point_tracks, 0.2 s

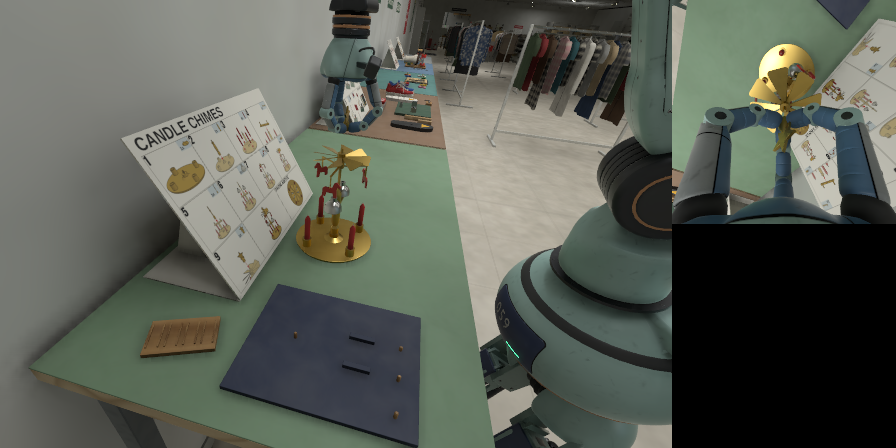R 18 -168 575, -4 85 52, -98 -12 13, 6, tips 0 -11 131, 10 6 131, -9 5 130. Base. Camera 423, 8 -83 -55
0: (348.6, 57.3, 0.512)
1: (351.9, 131.8, 0.573)
2: (337.8, 130.6, 0.577)
3: (0.000, -0.011, 0.131)
4: (0.010, 0.006, 0.131)
5: (-0.009, 0.005, 0.130)
base: (0.000, 0.000, 0.000)

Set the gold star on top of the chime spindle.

0: (342.0, 65.8, 0.540)
1: (344.3, 135.8, 0.602)
2: (333.9, 135.0, 0.604)
3: (0.000, 0.000, 0.123)
4: (-0.005, -0.003, 0.119)
5: (0.004, -0.001, 0.120)
